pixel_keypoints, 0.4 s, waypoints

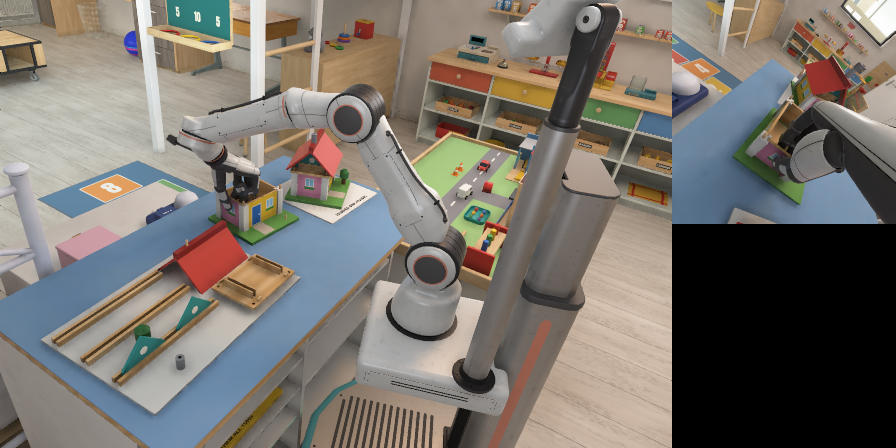R -302 -60 1422, -10 84 53, 54 -40 74, 4, tips 23 56 176, 30 83 178, 6 81 175, -14 57 94, -31 56 84. Base. Camera 819, 9 -84 -53

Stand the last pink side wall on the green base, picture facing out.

R395406494389467487401457502t499483500i502515500m501517502r500500500l500500500 B500500500
